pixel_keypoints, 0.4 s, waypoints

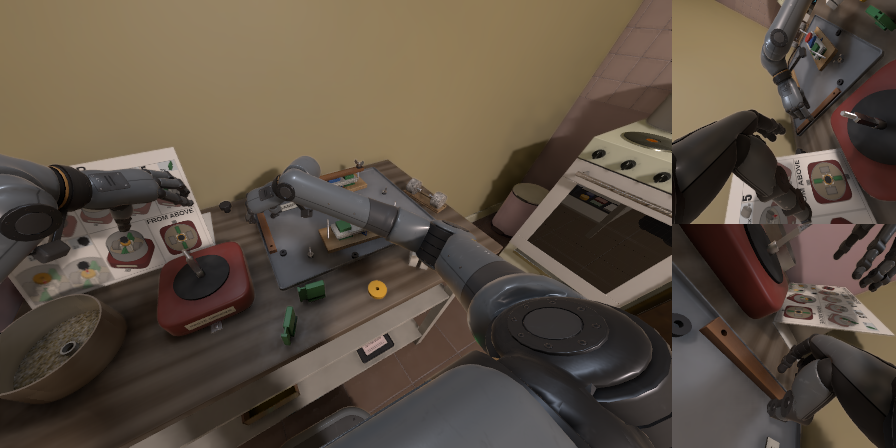R -221 -23 689, -25 35 91, -94 15 -31, 26, tips 17 17 124, 26 75 125, 6 44 75, -13 40 67. L -371 -26 470, -30 31 90, -73 53 -43, 96, tips 17 13 122, 29 -106 123, 6 -107 125, -18 -107 121. Base. Camera 507, 0 -71 -70

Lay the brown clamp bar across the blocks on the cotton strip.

R428462511436487508421490508t499500500i500500500m500500500r500500500 L290439500t500500500i500500500m500500500r500500500 B500500500
